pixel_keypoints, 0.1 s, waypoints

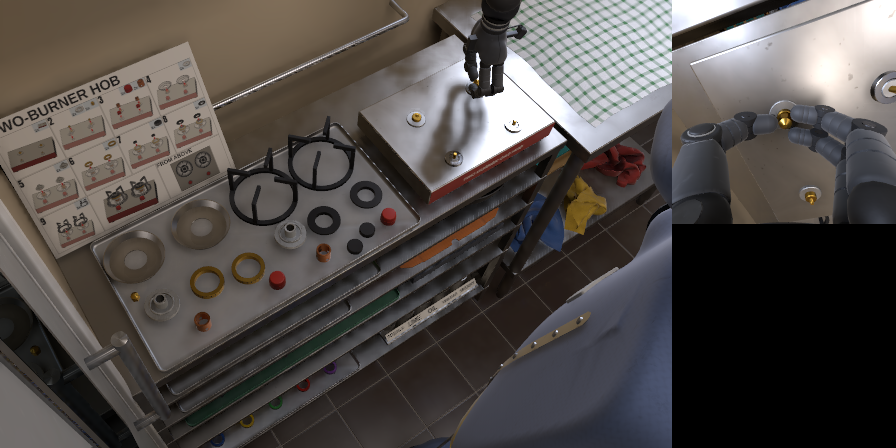R 327 -328 1574, -4 53 85, 25 83 -50, 13, tips 0 -19 159, 15 17 160, -15 16 160. Base. Camera 1229, 4 -53 -85

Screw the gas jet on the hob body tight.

R649234500634286498642296502t500500500i500501500m500500500 B500500500
